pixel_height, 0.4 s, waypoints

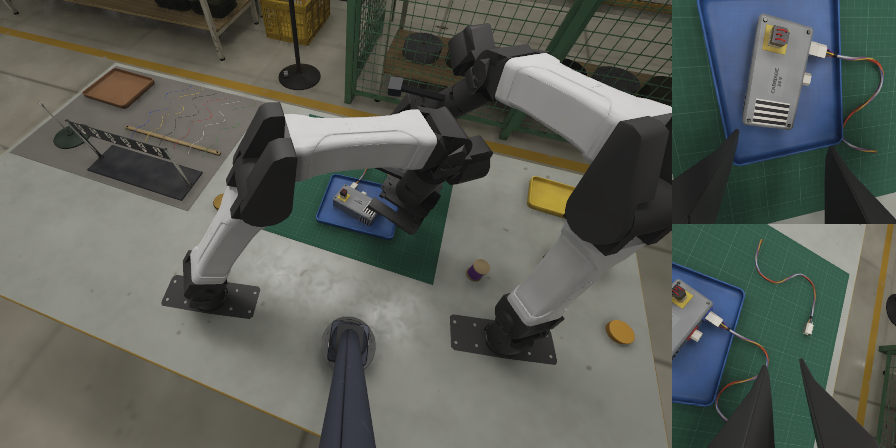R 117 444 508, -50 78 37, -13 -49 86, 26. L 95 524 384, -8 96 28, 56 -19 81, 71. Camera 627, 0 86 51, 100 0 0

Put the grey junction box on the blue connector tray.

done
